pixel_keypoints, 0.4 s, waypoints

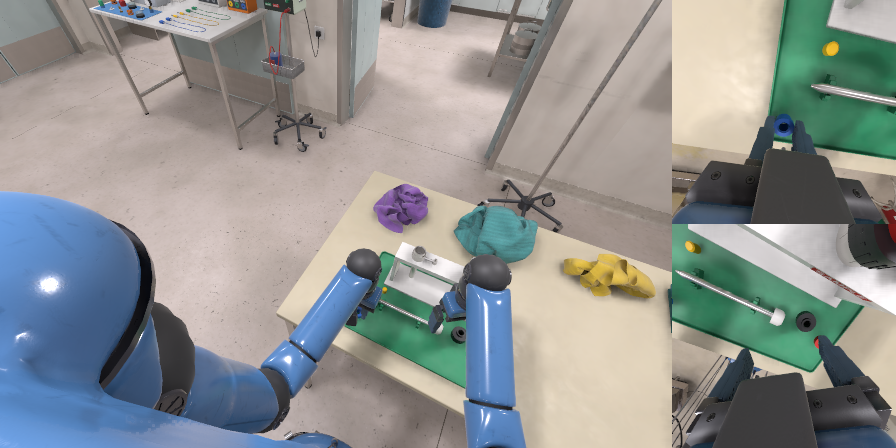R 282 237 778, 0 64 77, 99 -11 9, 94. L 61 233 878, 0 64 77, 88 36 -30, 28. Base. Camera 867, 0 -64 -77

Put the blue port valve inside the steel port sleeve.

R632611500 L533566436534601452528596443 B500500500
